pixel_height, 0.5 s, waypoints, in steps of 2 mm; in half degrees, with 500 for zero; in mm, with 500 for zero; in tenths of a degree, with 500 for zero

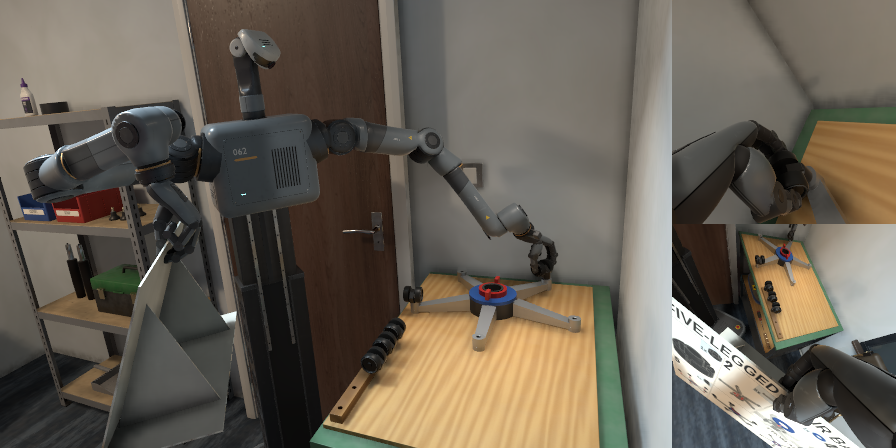R -337 262 826, -49 87 -8, 86 49 15, 0, tips 17 40 123, 24 53 125, 6 53 124, -14 43 56. L 614 638 1472, 4 100 1, -89 4 -46, 45, tips 16 -16 123, 26 -77 124, 6 -78 124, -14 -43 56. Base. Camera 1545, -3 28 96, 99 10 0

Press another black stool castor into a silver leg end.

R169250643500500501500t508539477i498474485m500485491r500500500 L540264454500500501485t505453482i498524494m500525492r500500500 B500500500
